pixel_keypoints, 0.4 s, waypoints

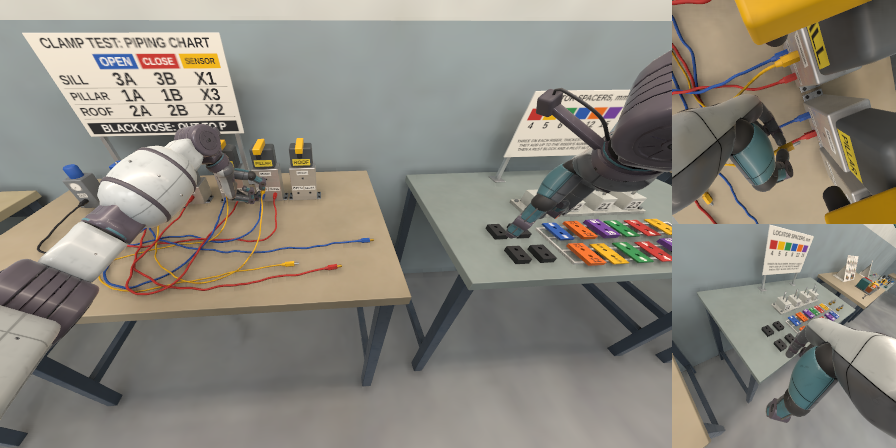R 363 -8 437, -18 66 73, 83 -30 47, 60, tips 22 3 153, 21 113 154, 9 54 92. L -251 -109 815, 81 20 55, 52 -69 -51, 0, tips 24 -43 133, 27 -71 135, 9 -56 80. Base. Head -4 40. Camera 532, 0 -77 -64

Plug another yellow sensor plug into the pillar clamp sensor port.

R755411500682503497702483503t500500500i500500500m500500500 L392429514429444516427446509t500497499i501504498m500500500 B500500500
